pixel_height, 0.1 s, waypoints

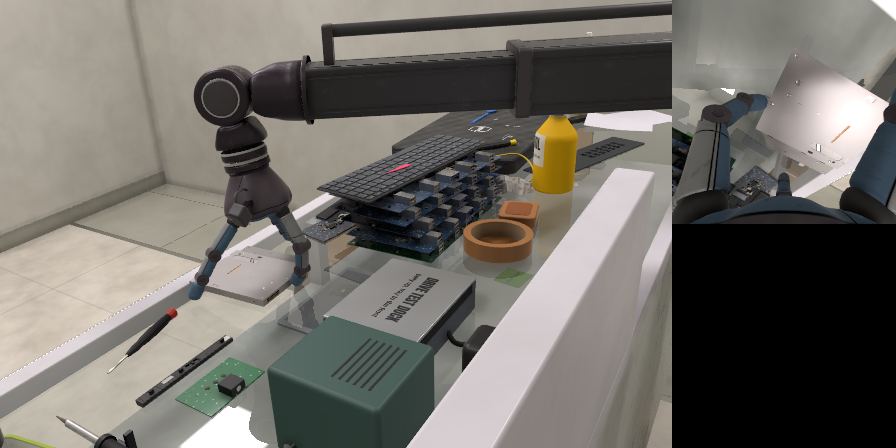R -107 390 733, 16 98 -11, -81 19 55, 142, tips 0 -30 147, 98 56 126, -98 56 127. Camera 400, -3 40 92, 100 7 0

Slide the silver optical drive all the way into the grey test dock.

R273276007501499501499t500504499i500500500m501500500
